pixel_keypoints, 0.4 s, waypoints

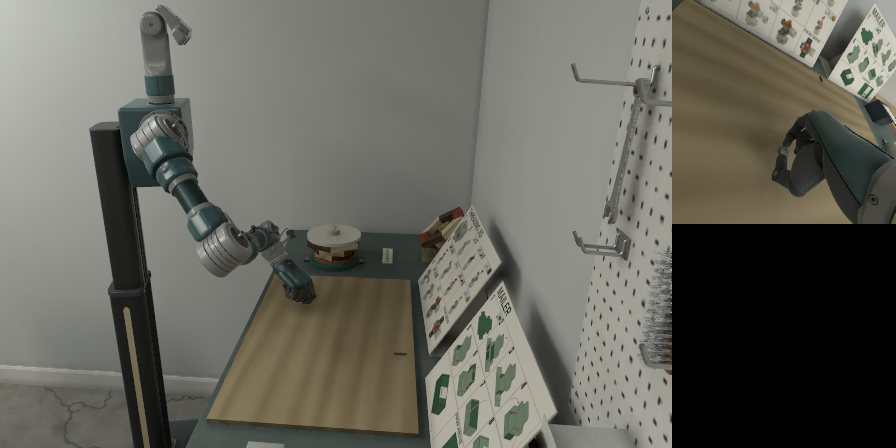R -105 230 1576, 1 93 36, 85 18 -49, 6, tips 18 31 107, 18 61 108, 6 44 66, -10 41 58, -21 40 52. Base. Camera 1648, 0 -94 -35

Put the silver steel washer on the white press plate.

R462558499461612498466615501t500502498i500496498m500500500r500502499l500500500 B500500500
